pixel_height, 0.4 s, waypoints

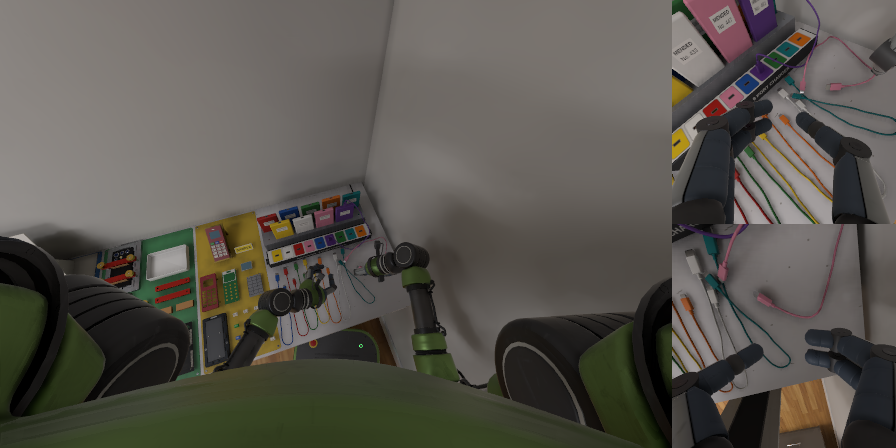R 134 863 263, -2 99 14, 99 0 10, 41, tips 0 -29 130, 12 28 130, -12 28 131. L -39 840 253, 29 62 73, 83 21 -51, 25, tips 0 22 145, 12 -21 146, -12 -20 146. Base. Head 3 62. Camera 953, 0 88 47, 100 0 0

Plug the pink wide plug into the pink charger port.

R372272088500496499484t500510500i500490500m500490500 L324272113500500500501t500500500i500500500m500500500 B501500500 E500500
